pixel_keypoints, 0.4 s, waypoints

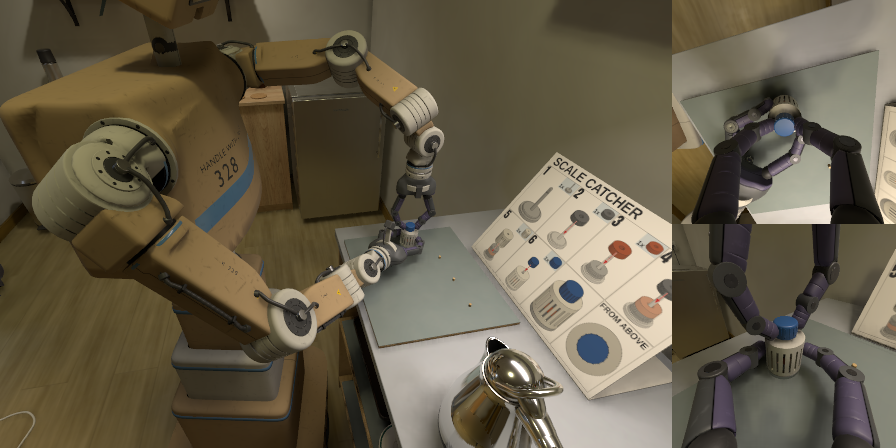R 189 32 935, 59 -30 75, 80 36 -48, 37, tips 0 -27 145, 0 27 146. L 192 2 918, 0 80 59, 100 1 -1, 18, tips 0 18 145, 0 -16 146. Base. Camera 623, 0 -80 -60

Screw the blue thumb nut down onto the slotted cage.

R548542500564512496578521504t500516495i500476492 L579440501576503492569497509t500479490i500533483 B500500500
